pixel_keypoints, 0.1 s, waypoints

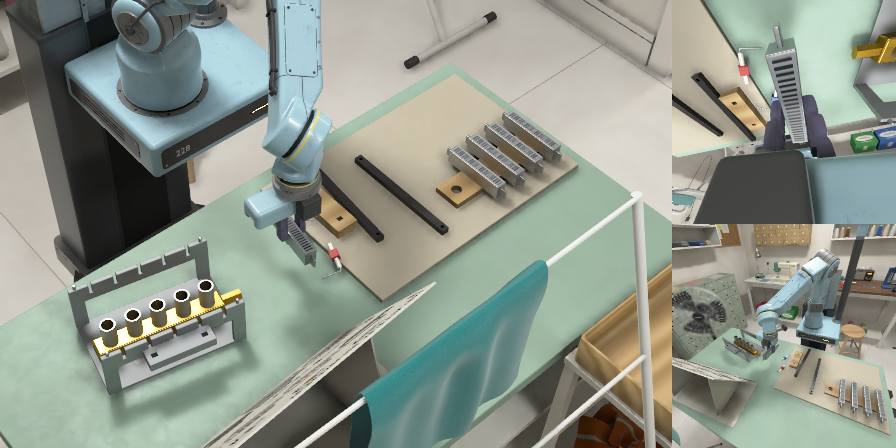R -58 3 1665, -3 65 76, -84 39 -37, 19. Camera 1369, 3 -66 -75

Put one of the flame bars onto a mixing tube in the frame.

R395454471405535470393542475
